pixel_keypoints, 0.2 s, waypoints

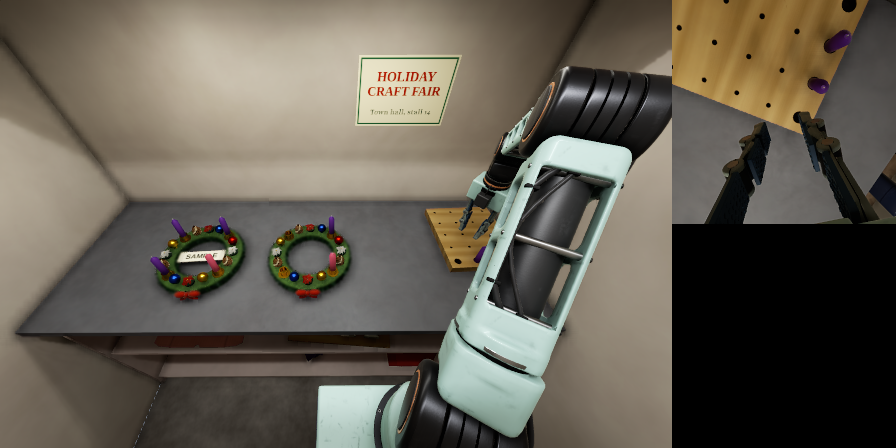R 427 14 777, 5 66 75, 64 55 -53, 38. Base. Camera 727, 0 -70 -72

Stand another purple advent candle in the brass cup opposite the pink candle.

R668467496642502495660518495 B500500500
